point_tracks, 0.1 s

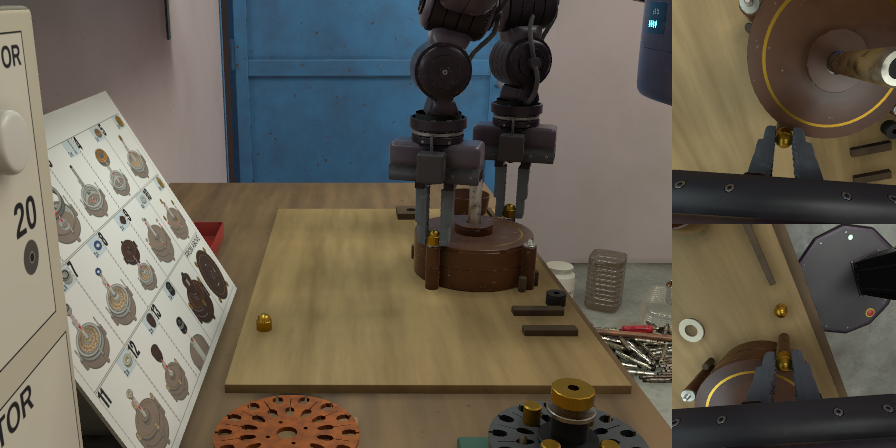R 250 -23 1058, 0 96 30, 94 9 -31, 17. L 126 13 941, 0 95 30, 95 9 -31, 17. Base. Camera 1214, 0 -96 -29
0: (514.5, 124.4, 1.022)
1: (495.9, 206.2, 1.063)
2: (521.8, 208.4, 1.052)
10: (436.5, 140.7, 0.905)
11: (447.2, 234.7, 0.935)
12: (418.9, 231.9, 0.947)
base: (0.000, 0.000, 0.000)

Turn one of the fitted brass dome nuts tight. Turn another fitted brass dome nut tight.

0: (514.3, 124.0, 1.022)
1: (500.1, 205.0, 1.067)
2: (517.6, 208.8, 1.048)
10: (435.4, 140.6, 0.904)
11: (441.4, 235.6, 0.930)
12: (423.2, 230.8, 0.950)
